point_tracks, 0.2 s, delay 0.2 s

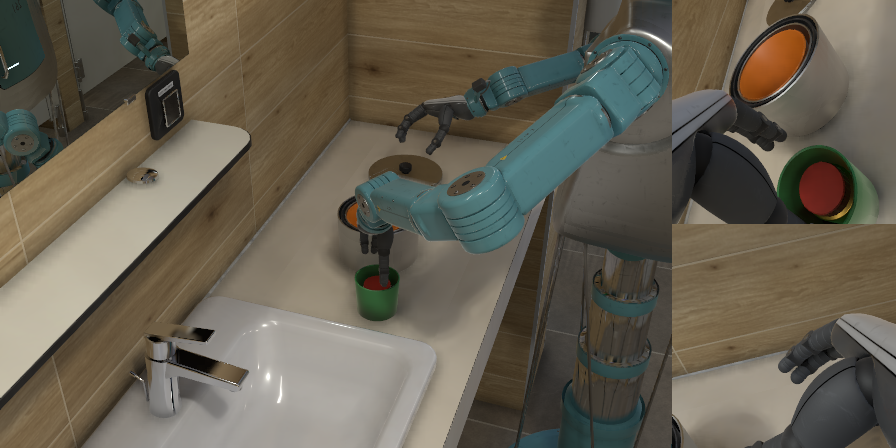R 172 -177 1901, -58 81 -7, -65 -40 64, 72, tips 15 3 124, 21 91 125, 4 91 125. L 76 71 1630, 3 86 50, 18 49 -85, 96, tips 15 9 124, 21 -101 126, 4 -103 126. Base. Camera 1960, -3 -83 -55
0: (446.9, 95.3, 1.909)
1: (430.7, 147.9, 1.871)
2: (400.0, 133.0, 1.930)
3: (0.015, 0.003, 0.124)
4: (0.021, 0.091, 0.125)
5: (0.004, 0.091, 0.125)
10: (375.9, 204.4, 1.569)
11: (383.2, 278.7, 1.580)
12: (369.5, 245.3, 1.679)
13: (0.015, 0.009, 0.124)
14: (0.021, -0.101, 0.126)
15: (0.004, -0.103, 0.126)
base: (0.000, 0.000, 0.000)

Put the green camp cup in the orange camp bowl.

0: (446.9, 95.2, 1.909)
1: (430.6, 147.8, 1.871)
2: (400.1, 133.0, 1.930)
3: (0.015, 0.003, 0.125)
5: (0.004, 0.090, 0.125)
10: (377.2, 220.3, 1.579)
11: (384.2, 293.3, 1.597)
12: (370.5, 256.7, 1.692)
13: (0.015, 0.010, 0.124)
14: (0.021, -0.103, 0.125)
15: (0.004, -0.102, 0.125)
